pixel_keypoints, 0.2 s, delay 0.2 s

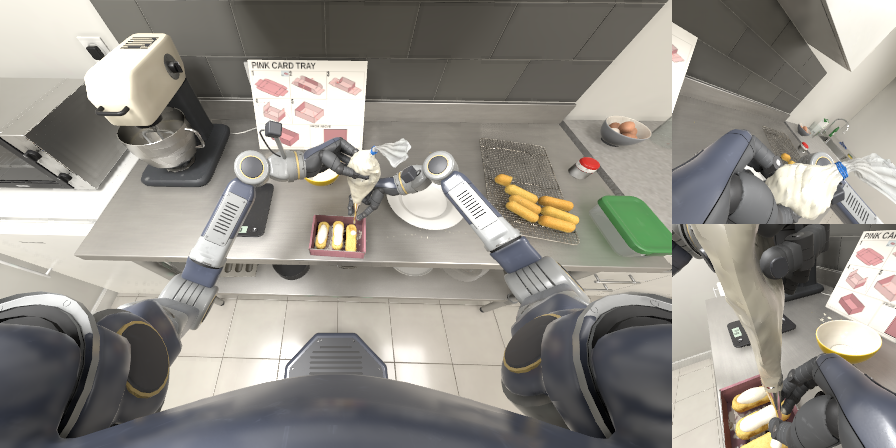R 58 -30 637, -46 79 41, -71 -60 37, 9, tips 15 34 124, 24 59 125, 7 58 126, -10 41 66, -22 39 59. L 66 -124 496, 91 41 -3, -37 81 -46, 7, tips 14 -26 125, 24 -47 125, 6 -47 126, -10 -42 60, -21 -41 55. Base. Head 0 58. Camera 640, 0 -53 -85

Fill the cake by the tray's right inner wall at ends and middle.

R542427500522486503517479497t500505499i499496500m500496499r500499500l501500500 L479381500527418503531408497t502492499i499503499m500504499r500500499l500500500 B500500500
